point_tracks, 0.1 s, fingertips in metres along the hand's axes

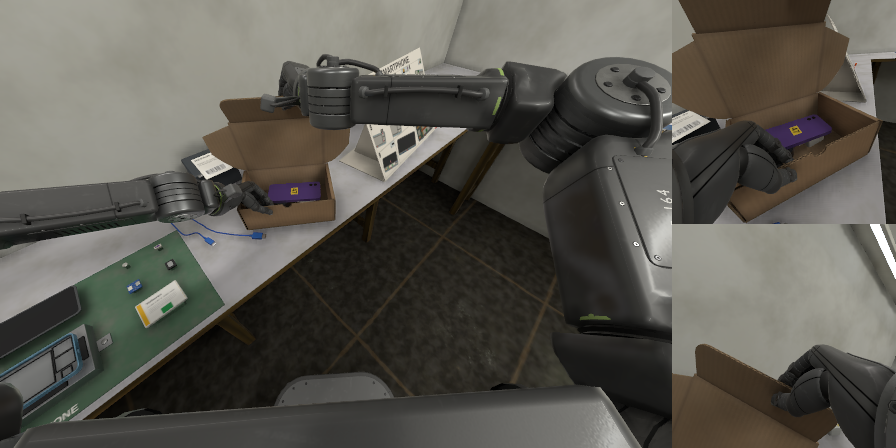R -105 -248 455, -45 9 89, -12 -99 4, 0, tips 12 33 104, 17 44 105, 3 44 105, -11 43 103, -24 44 92. L -163 -36 544, 54 49 68, 8 78 -62, 0, tips 13 -33 104, 19 -44 105, 3 -44 105, -9 -42 102, -23 -43 91. Base. Camera 469, 0 -63 -78
0: (302.1, 56.6, 0.348)
1: (283.8, 105.7, 0.454)
2: (282.8, 96.2, 0.455)
3 thumb: (0.012, 0.033, 0.104)
4 index: (0.017, 0.044, 0.105)
5 middle: (0.003, 0.044, 0.105)
6 ring: (-0.011, 0.043, 0.103)
7 little: (-0.024, 0.044, 0.092)
10: (224.6, 176.8, 0.462)
11: (267.5, 211.2, 0.537)
12: (268.4, 205.1, 0.550)
13 thumb: (0.013, -0.033, 0.104)
14 index: (0.019, -0.044, 0.105)
15 middle: (0.003, -0.044, 0.105)
16 ring: (-0.009, -0.042, 0.102)
17 little: (-0.023, -0.043, 0.091)
base: (0.000, 0.000, 0.000)

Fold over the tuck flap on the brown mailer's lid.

0: (303.8, 70.5, 0.352)
1: (284.7, 110.9, 0.459)
2: (283.5, 100.9, 0.458)
3 thumb: (0.015, 0.056, 0.095)
4 index: (0.017, 0.034, 0.100)
5 middle: (0.004, 0.039, 0.103)
6 ring: (-0.010, 0.038, 0.101)
7 little: (-0.023, 0.042, 0.091)
10: (224.7, 176.6, 0.461)
11: (267.5, 211.1, 0.537)
12: (268.4, 205.0, 0.550)
13 thumb: (0.014, -0.055, 0.094)
14 index: (0.017, -0.033, 0.101)
15 middle: (0.004, -0.040, 0.103)
16 ring: (-0.009, -0.037, 0.099)
17 little: (-0.023, -0.044, 0.091)
